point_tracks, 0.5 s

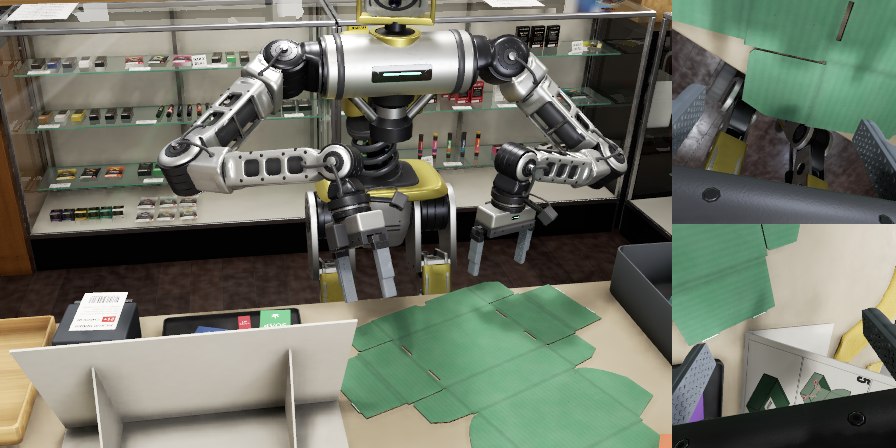R 51 107 1175, 21 98 -6, 46 -15 -87, 110. L 313 74 1454, -7 90 43, -85 17 -50, 110. Base. Camera 818, 0 -88 -47
0: (351.3, 216.6, 1.182)
1: (347.7, 294.0, 1.231)
2: (389.2, 288.1, 1.118)
10: (506.8, 204.9, 1.403)
11: (470.8, 267.9, 1.422)
12: (520.6, 254.8, 1.487)
base: (0.000, 0.000, 0.000)

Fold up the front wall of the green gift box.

0: (344.4, 246.2, 1.216)
1: (328.7, 301.6, 1.306)
2: (368.8, 327.5, 1.198)
10: (506.8, 205.0, 1.403)
11: (470.8, 268.0, 1.422)
12: (520.6, 254.9, 1.487)
